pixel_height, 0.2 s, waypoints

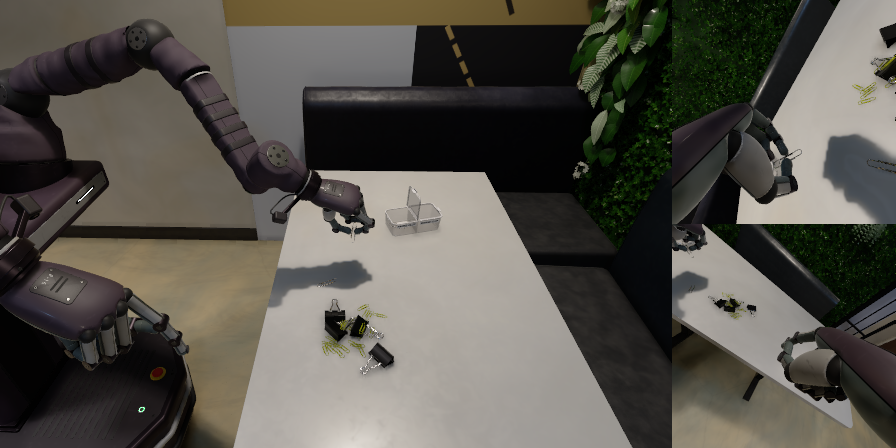R -274 418 322, 0 100 0, 100 0 -4, 0, tips 35 89 106, 29 118 141, 6 32 67, -9 29 61, -21 30 56. L 36 547 744, 32 91 28, -93 23 30, 0, tips 16 -30 121, 17 -51 124, 7 -36 71, -9 -34 62, -22 -33 56. Camera 634, -1 57 82, 100 1 0

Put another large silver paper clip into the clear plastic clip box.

R116354216t500500500m500500500r500500500l500500501 L366221088515518495500t500497498i500504498m500500500r500500500l500500500
